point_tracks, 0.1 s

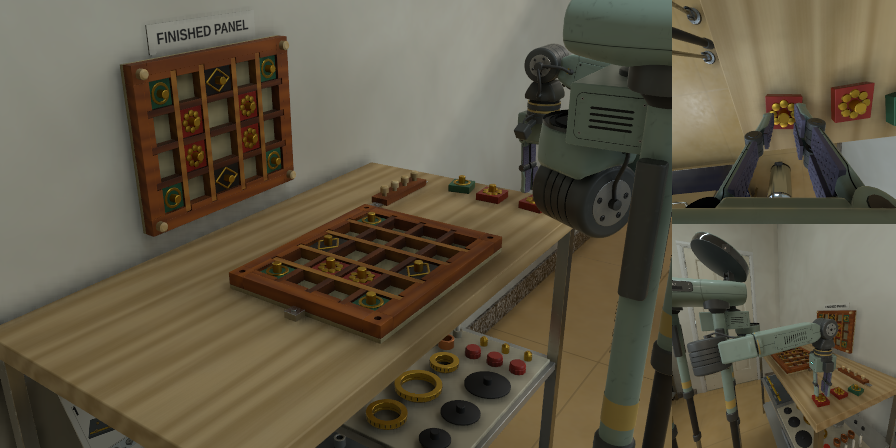R 414 -82 1484, 3 93 37, -69 -25 68, 26. Base. Camera 548, -3 -93 -38
0: (541.2, 125.9, 1.439)
1: (546.4, 185.4, 1.469)
2: (526.9, 180.6, 1.500)
base: (0.000, 0.000, 0.000)

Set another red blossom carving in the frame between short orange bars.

0: (541.0, 130.6, 1.443)
1: (546.2, 189.9, 1.473)
2: (526.8, 185.0, 1.503)
